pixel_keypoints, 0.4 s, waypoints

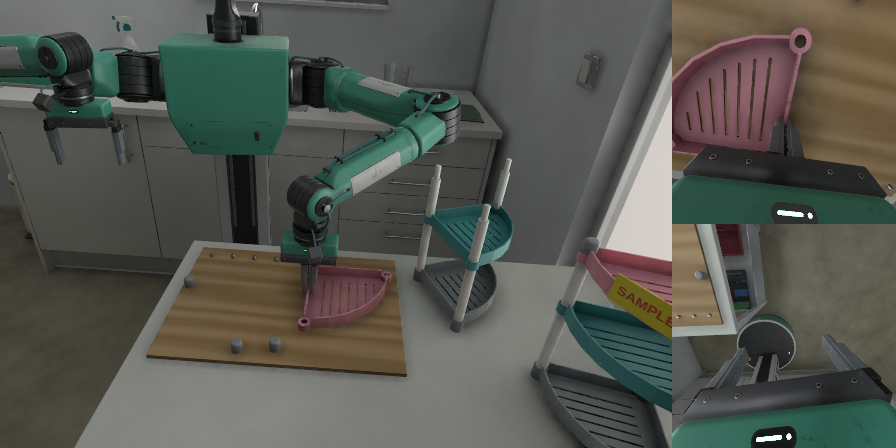R -514 -138 946, -5 85 52, -100 0 -10, 110. L -57 130 947, -5 86 51, -100 -7 1, 2. Base. Camera 631, 5 -86 -52

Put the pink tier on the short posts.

R242316500 L473501483469575484476576484 B500500500
